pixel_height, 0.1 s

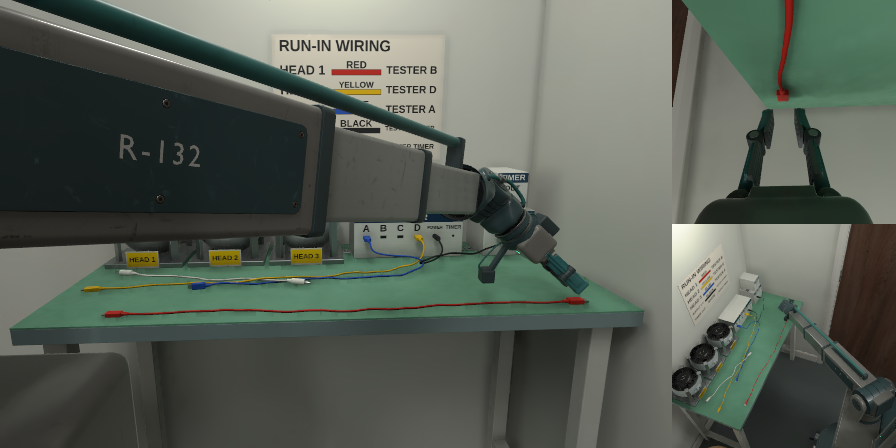R 409 270 741, 74 67 4, -5 0 100, 27. Base. Camera 313, 0 22 98, 100 1 0

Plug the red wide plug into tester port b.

R569291021500501500500 B500500500
